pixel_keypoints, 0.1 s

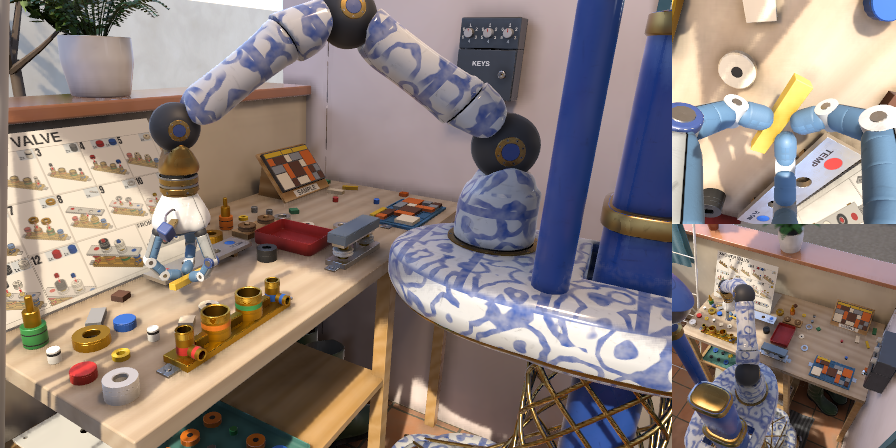R -251 91 854, -3 94 33, -89 -18 43, 14, tips 0 -18 132, 11 8 132, -11 8 132. Base. Camera 1193, 3 -95 -32

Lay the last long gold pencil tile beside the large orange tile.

R371451545380551547370548540t500503498i499498498m501497499 B500500500
